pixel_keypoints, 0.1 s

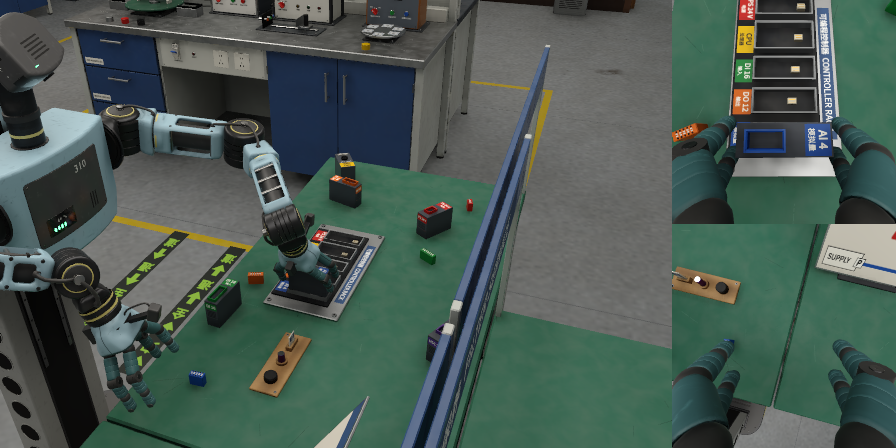R -304 247 1066, 41 79 46, -11 54 -84, 102, tips 19 -60 131, 19 59 131, -19 59 131, -19 -59 131. L -61 114 1442, 18 51 84, 93 19 -31, 99, tips 18 57 131, 19 -57 131, -19 -57 131, -19 58 131. Base. Camera 939, -1 -84 -54

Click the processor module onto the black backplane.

R276643500330682502303766498t500500501i500500500m500500500r500500500 L460514489498564489447546491t500500500i500500500m500500500 B500500500
